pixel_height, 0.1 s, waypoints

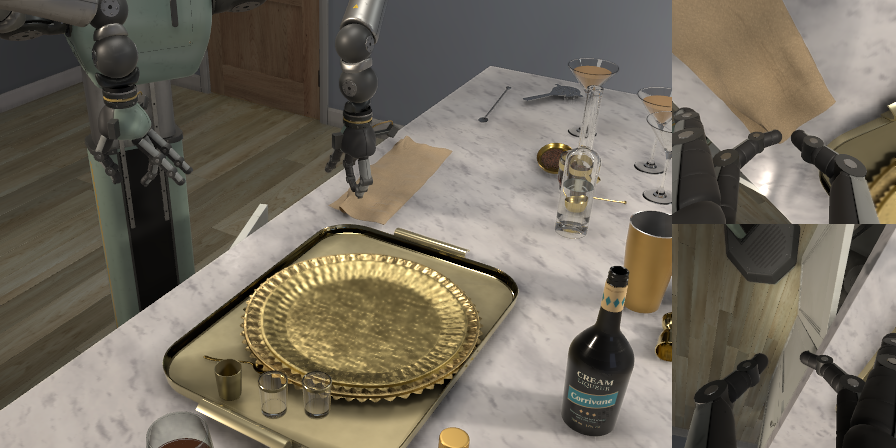R -380 689 1357, -1 100 0, 99 1 -13, 36, tips 0 -28 145, 23 103 129, 0 26 146, -23 102 129. L 45 801 1528, 0 100 0, 39 0 -92, 9, tips 0 17 143, 23 -96 134, 0 -10 143, -23 -97 134. Camera 861, 0 50 86, 100 0 0

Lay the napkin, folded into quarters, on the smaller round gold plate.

R130175171500500500501t500499500i500500500m500501501r500500500 L357191051500453500514t500504502i500494494m500490504r500494494
